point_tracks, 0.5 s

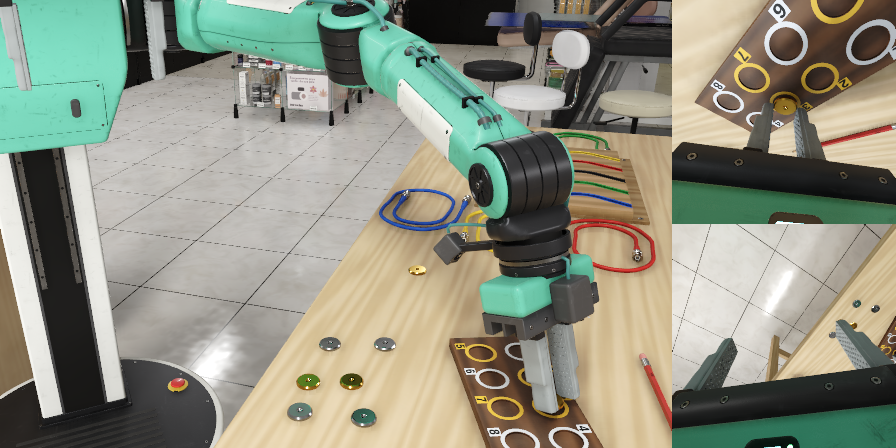R -231 -146 623, 0 92 40, 91 -16 37, 110. L 208 158 620, 20 97 13, 80 -24 56, 24. Camera 423, 0 -92 -40
0: (71.8, -67.8, 0.576)
1: (17.4, 75.4, 0.599)
2: (161.2, 65.1, 0.648)
10: (534.7, 268.2, 0.604)
11: (568.7, 381.4, 0.632)
12: (540.7, 399.1, 0.608)

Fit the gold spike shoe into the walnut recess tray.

0: (71.7, -67.7, 0.576)
1: (17.4, 75.7, 0.599)
2: (161.2, 65.2, 0.647)
10: (535.7, 274.8, 0.604)
11: (562.4, 392.3, 0.626)
12: (549.6, 400.5, 0.615)
